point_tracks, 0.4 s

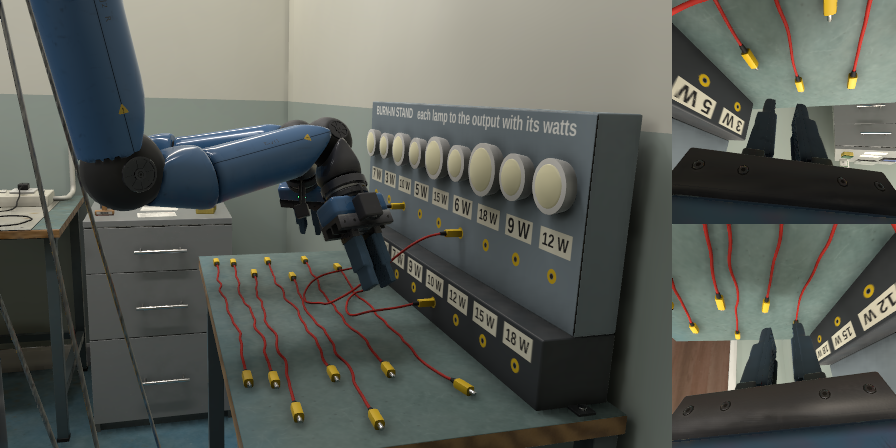R 58 77 875, 32 90 -29, 81 -10 58, 21. L -51 4 1276, 8 69 72, -98 -7 18, 21. Base. Camera 361, 3 -98 -20
0: (348.5, 201.7, 0.911)
1: (364.8, 279.5, 0.863)
2: (387.2, 275.3, 0.887)
10: (302.9, 182.0, 1.189)
11: (300.4, 224.2, 1.279)
12: (319.7, 225.5, 1.272)
base: (0.000, 0.000, 0.000)

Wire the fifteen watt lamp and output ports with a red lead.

0: (360.9, 227.5, 0.897)
1: (364.6, 308.6, 0.846)
2: (391.7, 305.8, 0.860)
10: (310.9, 193.4, 1.214)
11: (298.1, 234.0, 1.300)
12: (317.5, 234.0, 1.304)
